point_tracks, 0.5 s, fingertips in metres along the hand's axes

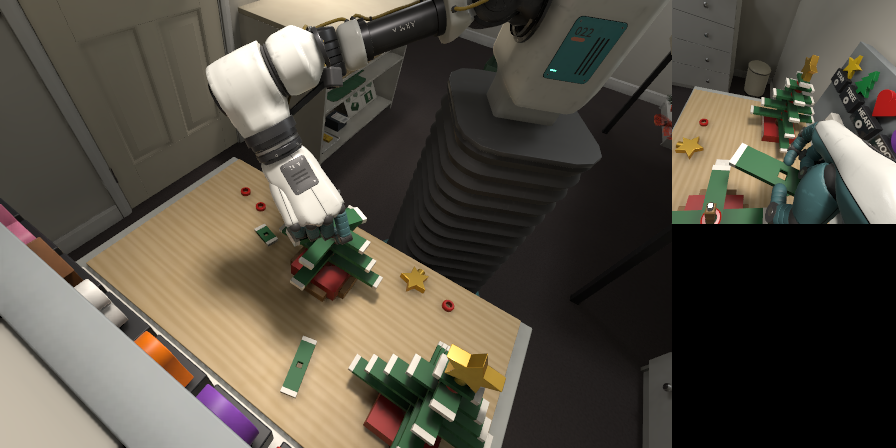R -12 6 496, 11 52 84, 54 68 -49, 13, tips 18 27 107, 18 65 108, 6 44 63, -10 42 56, -22 41 51. Base. Camera 637, 11 -63 -77
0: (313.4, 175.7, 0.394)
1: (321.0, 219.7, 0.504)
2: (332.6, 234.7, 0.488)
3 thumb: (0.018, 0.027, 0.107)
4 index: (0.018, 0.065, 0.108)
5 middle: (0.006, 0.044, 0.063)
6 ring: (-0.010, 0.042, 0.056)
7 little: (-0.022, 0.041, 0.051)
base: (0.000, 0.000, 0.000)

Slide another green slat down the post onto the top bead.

0: (329.1, 133.8, 0.411)
1: (332.9, 179.9, 0.523)
2: (343.1, 185.9, 0.517)
3 thumb: (0.019, 0.038, 0.101)
4 index: (0.020, 0.052, 0.102)
6 ring: (-0.011, 0.042, 0.056)
7 little: (-0.021, 0.041, 0.051)
